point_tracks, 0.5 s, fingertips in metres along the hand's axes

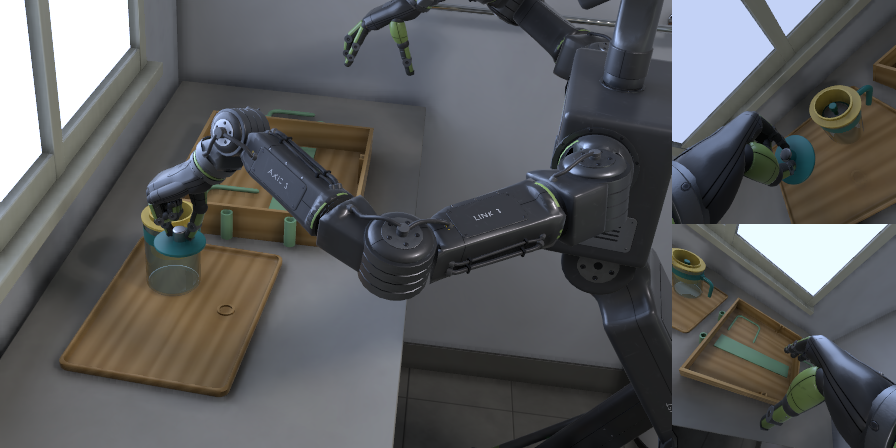R 81 -298 1779, -6 85 53, -96 -19 20, 96, tips 15 -12 123, 21 106 124, 4 106 125, -13 107 122, -28 104 102. L -241 9 1460, -6 84 54, 96 19 -19, 8, tips 15 -30 124, 16 -61 126, 6 -45 63, -10 -42 56, -22 -41 51. Camera 991, 6 -85 -53
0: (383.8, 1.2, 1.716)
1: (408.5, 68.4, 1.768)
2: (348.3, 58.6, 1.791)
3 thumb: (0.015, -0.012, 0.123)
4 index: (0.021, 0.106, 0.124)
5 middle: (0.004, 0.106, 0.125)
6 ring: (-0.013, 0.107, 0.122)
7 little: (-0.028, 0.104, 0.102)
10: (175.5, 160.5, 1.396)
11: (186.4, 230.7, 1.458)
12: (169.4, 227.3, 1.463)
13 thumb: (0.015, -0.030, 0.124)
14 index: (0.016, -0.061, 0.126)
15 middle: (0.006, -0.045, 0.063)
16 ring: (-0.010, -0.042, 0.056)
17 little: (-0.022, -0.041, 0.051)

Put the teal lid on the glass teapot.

0: (383.9, 1.1, 1.717)
1: (408.5, 68.3, 1.769)
2: (348.4, 58.5, 1.792)
10: (169.5, 126.0, 1.486)
11: (177.7, 193.1, 1.549)
12: (166.2, 190.9, 1.552)
13 thumb: (0.016, -0.042, 0.121)
14 index: (0.018, -0.050, 0.122)
15 middle: (0.006, -0.045, 0.062)
16 ring: (-0.010, -0.043, 0.056)
17 little: (-0.022, -0.042, 0.051)
